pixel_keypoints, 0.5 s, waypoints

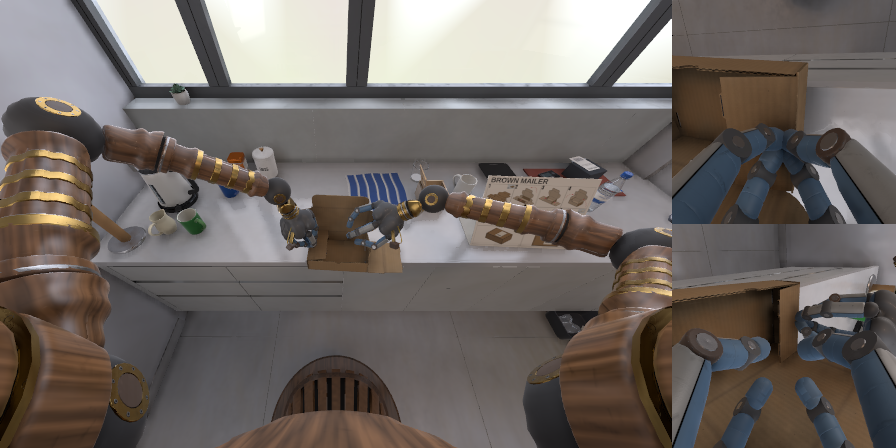R 68 31 802, -76 37 53, -42 -91 3, 43, tips 0 -32 179, 32 0 179, 0 30 179, -31 0 179. L -102 73 880, 26 60 76, -71 65 -27, 0, tips 0 8 179, 10 -1 179, 1 -10 179, -9 -1 179. Base. Head 0 52. Camera 827, 0 -62 -79

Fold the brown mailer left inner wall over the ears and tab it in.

R538494516513521516507504515t500511498i489500498m500489498r511500498 L463502511471532509475527509t500474482i462500471m500539470r537502471 B500500500
